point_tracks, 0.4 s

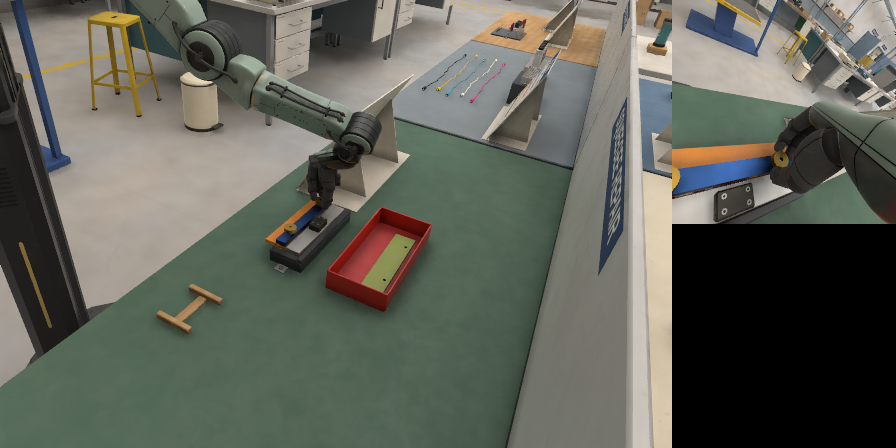R -36 -65 1193, -10 81 58, -38 -57 73, 22, tips 19 34 149, 31 76 150, 8 75 150, -14 48 80. Base. Camera 712, 10 -81 -57
0: (324.7, 153.9, 1.124)
1: (323.6, 201.6, 1.177)
2: (317.5, 192.6, 1.208)
3: (0.019, 0.034, 0.149)
4: (0.031, 0.076, 0.150)
5: (0.008, 0.075, 0.150)
6: (-0.014, 0.048, 0.080)
base: (0.000, 0.000, 0.000)

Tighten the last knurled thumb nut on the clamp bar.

0: (324.6, 154.1, 1.124)
1: (320.6, 200.0, 1.183)
2: (320.2, 194.5, 1.204)
3: (0.020, 0.044, 0.146)
4: (0.030, 0.072, 0.149)
5: (0.008, 0.071, 0.148)
6: (-0.014, 0.048, 0.076)
